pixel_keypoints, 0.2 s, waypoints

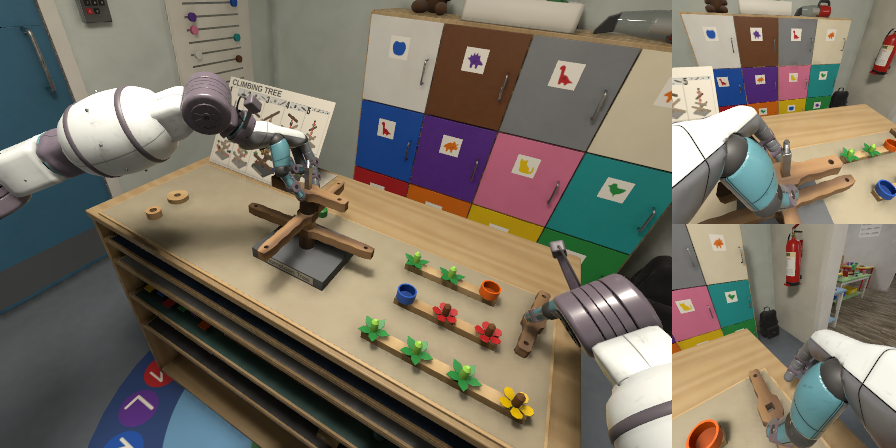R 418 174 646, -12 37 92, 99 -2 13, 40, tips 21 16 153, 22 100 155, 9 54 93. L -63 -81 734, 40 86 31, -50 49 -72, 20, tips 22 -29 153, 24 -83 155, 9 -56 79. Base. Camera 572, 7 -80 -59

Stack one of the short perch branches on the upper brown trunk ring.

R770620499703634500728633499t500500500i500500500m500500499 L446366502464451498476438505t500502500i500497500m500501501 B500500500
